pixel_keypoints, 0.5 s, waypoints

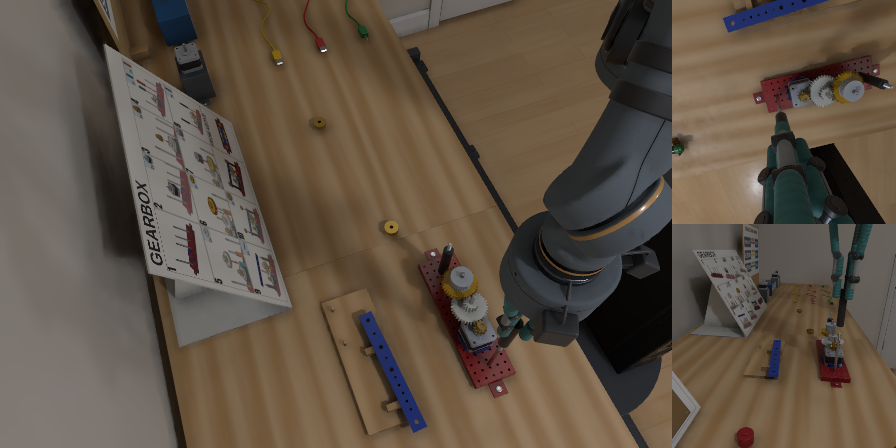R 224 125 686, 5 49 87, -76 -55 35, 15. Base. Camera 868, -5 -49 -87

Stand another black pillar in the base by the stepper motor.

R695617571677673564664659556 B500500500
